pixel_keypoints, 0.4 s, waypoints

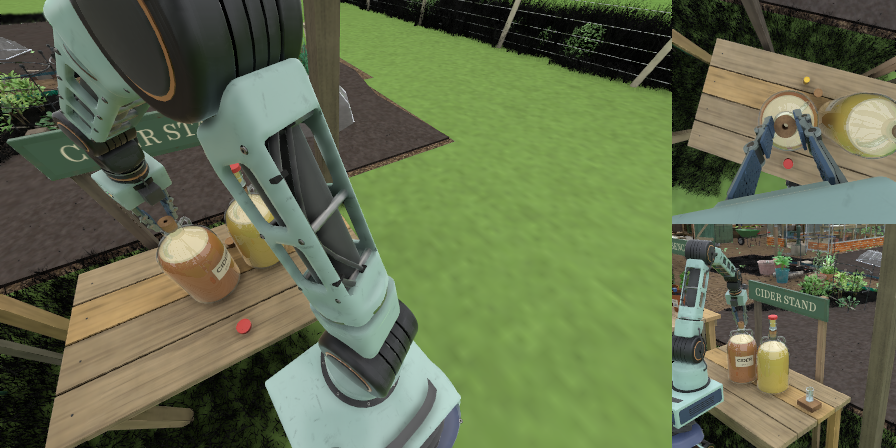R -433 -15 587, -28 47 84, 52 -66 54, 34. Base. Camera 784, 0 -64 -77

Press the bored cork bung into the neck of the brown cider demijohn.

R315460543324509539341491531 B500500500
